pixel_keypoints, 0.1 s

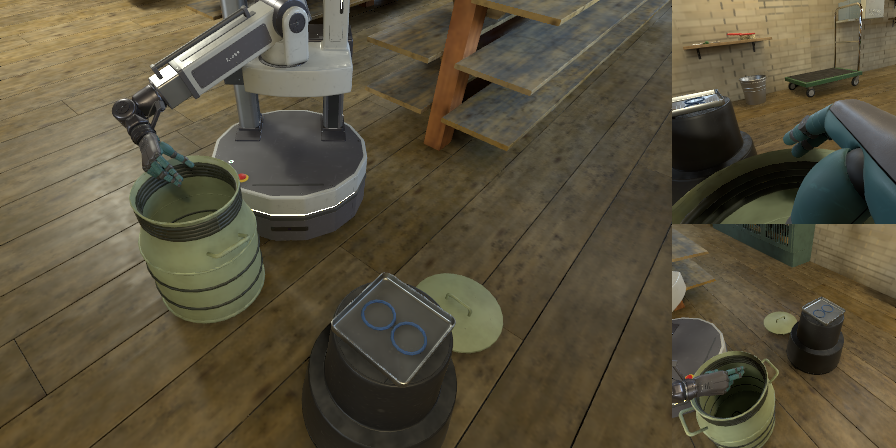R -414 -142 1089, 73 57 38, 3 52 -85, 92, tips 15 -8 122, 22 100 120, 6 98 123, -9 31 78, -18 32 70. Camera 1181, 3 -70 -71

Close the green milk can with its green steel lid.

R308379500354408503342435497t500498500i501503499m501507499r500500499l500500500
